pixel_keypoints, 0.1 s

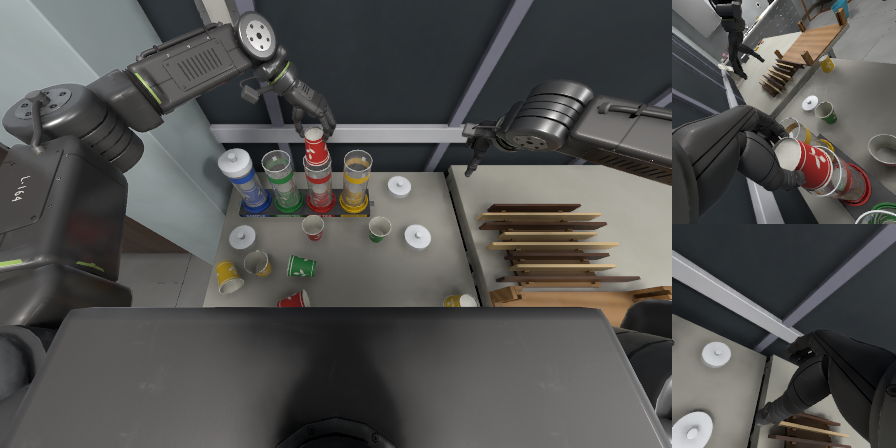R 301 -150 503, 0 45 89, 30 -85 43, 74, tips 13 -4 105, 17 83 105, 3 83 105, -11 84 102, -23 83 88. L -53 -213 537, 1 45 89, -98 -17 10, 43, tips 13 -11 104, 18 -66 106, 3 -67 105, -10 -62 103, -23 -63 92. Base. Head 0 63. Camera 646, 0 -45 -89

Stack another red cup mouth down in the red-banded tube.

R668327500631425497633375503t500500500m500500500r500500500l500500500 L473296517469367511487371515t500496500i500501500m500501500r500499500l500500500 B500500500 E500499
